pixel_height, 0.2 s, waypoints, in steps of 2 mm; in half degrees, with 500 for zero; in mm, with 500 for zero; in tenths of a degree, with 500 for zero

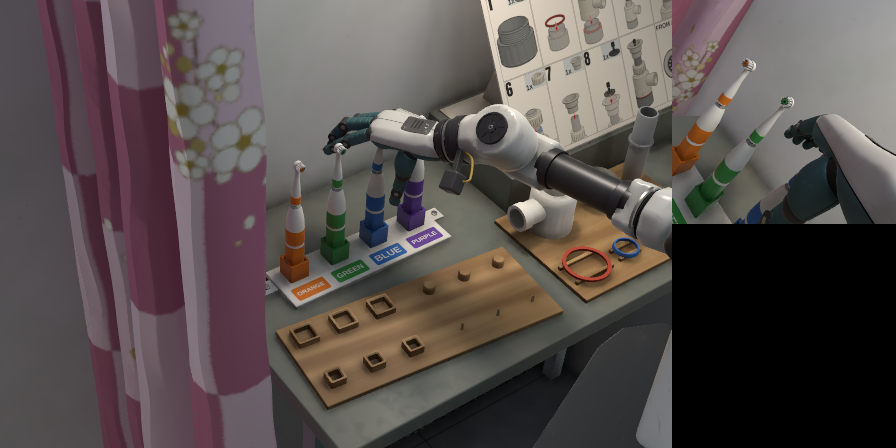R 75 991 1240, -43 87 22, -79 -49 37, 96, tips 15 -12 123, 21 106 124, 4 106 125, -12 107 122, -28 103 103. Base. Camera 1930, 2 66 75, 100 -4 0

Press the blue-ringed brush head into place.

R363185457498500499500t500500500i500500500r500499500l500501499 B500500500
